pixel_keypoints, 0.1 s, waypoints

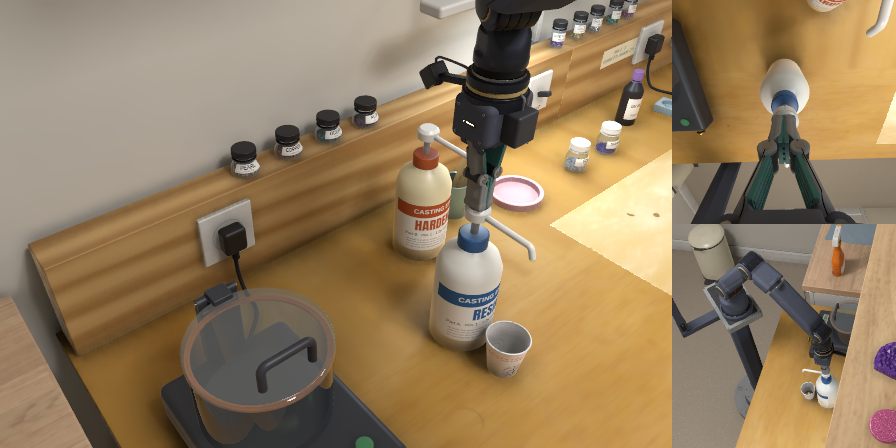R 168 -33 742, 1 79 62, 79 -39 48, 0. Camera 665, -1 -79 -62

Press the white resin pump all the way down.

R656303490635450488649439491
